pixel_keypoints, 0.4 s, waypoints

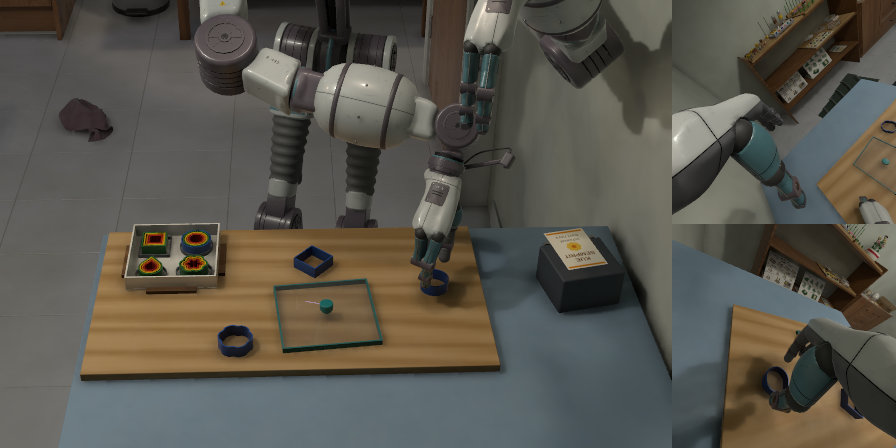R 178 75 2014, -1 81 58, -46 51 -72, 40, tips 22 16 153, 22 100 155, 9 54 93. L 212 -187 1636, -1 81 58, 27 -56 79, 119, tips 21 13 152, 30 -130 154, 6 -130 154. Base. Camera 2077, 1 -81 -58

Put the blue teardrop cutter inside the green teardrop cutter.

R602493506604560507590589505t500500500i500500500m500500500 L650195500 B500500500
